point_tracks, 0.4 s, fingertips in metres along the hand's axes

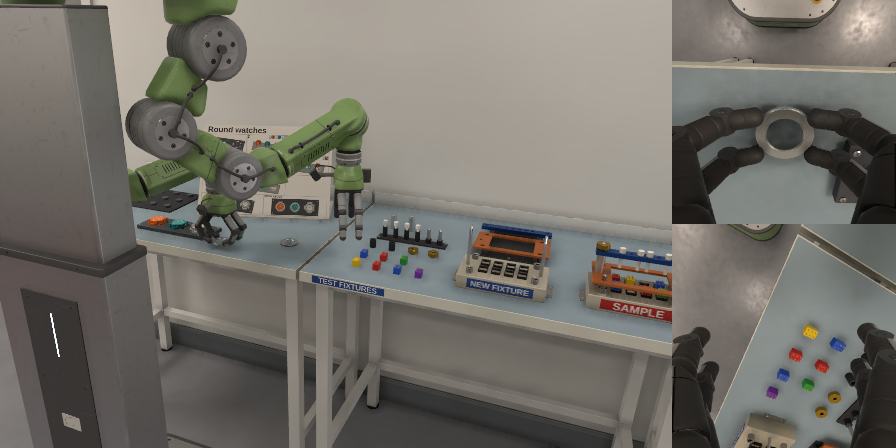R 27 -2 1347, -1 93 36, -9 -36 93, 126, tips 18 -74 147, 18 74 147, -18 74 147, -18 -74 147. L -317 52 1542, 0 94 35, -92 -14 36, 33, tips 19 25 130, 18 -24 130, -18 -25 131, -18 26 131. Base. Camera 612, 1 -93 -36
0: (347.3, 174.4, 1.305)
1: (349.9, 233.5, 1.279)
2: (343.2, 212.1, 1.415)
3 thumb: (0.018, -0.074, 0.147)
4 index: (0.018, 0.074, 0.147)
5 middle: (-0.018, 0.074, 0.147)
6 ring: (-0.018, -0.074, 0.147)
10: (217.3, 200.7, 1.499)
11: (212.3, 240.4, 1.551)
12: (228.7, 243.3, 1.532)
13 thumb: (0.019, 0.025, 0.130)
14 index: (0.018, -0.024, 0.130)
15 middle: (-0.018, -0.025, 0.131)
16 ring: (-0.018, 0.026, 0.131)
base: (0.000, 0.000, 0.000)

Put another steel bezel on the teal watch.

0: (347.3, 174.4, 1.304)
1: (349.9, 233.5, 1.279)
2: (343.2, 212.1, 1.415)
10: (203.6, 181.8, 1.518)
11: (201.1, 222.1, 1.567)
12: (212.7, 224.0, 1.553)
13 thumb: (0.019, 0.020, 0.128)
14 index: (0.018, -0.013, 0.126)
15 middle: (-0.018, -0.012, 0.125)
16 ring: (-0.018, 0.012, 0.125)
